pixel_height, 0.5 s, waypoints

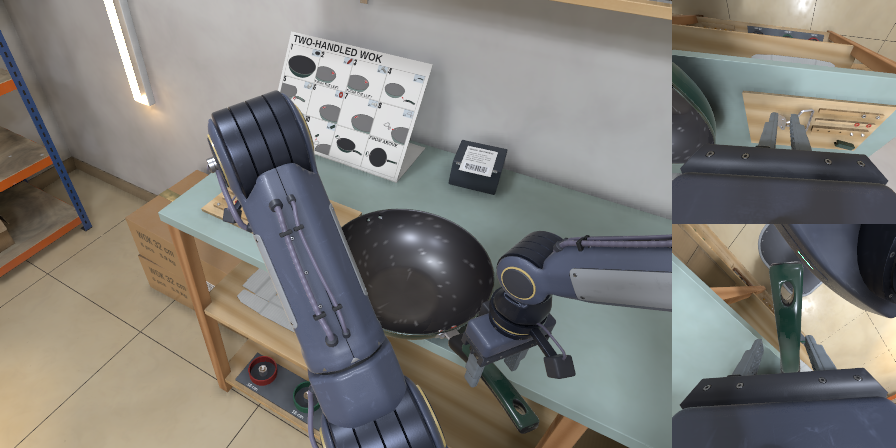R 234 630 375, 0 100 0, -93 0 -37, 60. L -120 644 722, 16 95 26, -86 0 51, 17. Base. Camera 746, 0 67 74, 100 0 0

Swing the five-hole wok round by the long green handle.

R491368116500500500495 L276219102 B500500500
